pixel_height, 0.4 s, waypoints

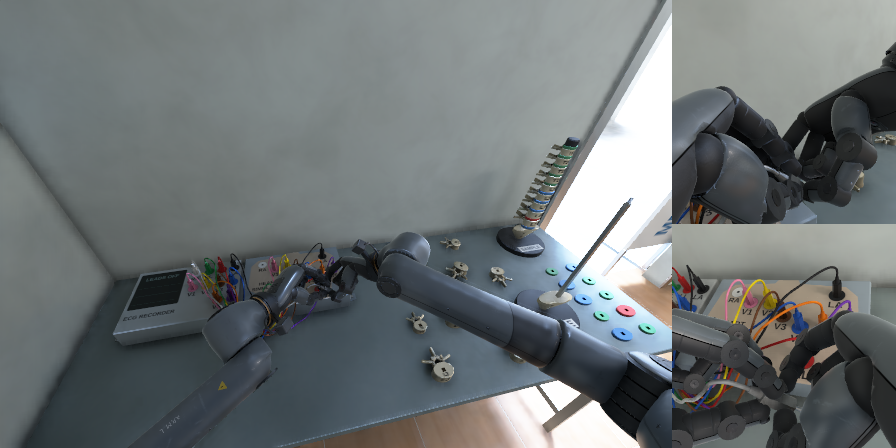R -17 520 418, -62 71 -33, -18 28 94, 4, tips 17 31 107, 25 59 109, 6 45 64, -14 43 57. L -31 497 410, 67 67 31, -1 43 -90, 1, tips 17 -38 122, 24 -58 125, 6 -55 124, -13 -41 60. Base. Camera 668, 0 61 80, 100 0 0

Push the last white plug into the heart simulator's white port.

R334288153500500500506t500497500i500506500m500499508r500497508 L322288171500500500499t504472486i498519492m500514492r500500498
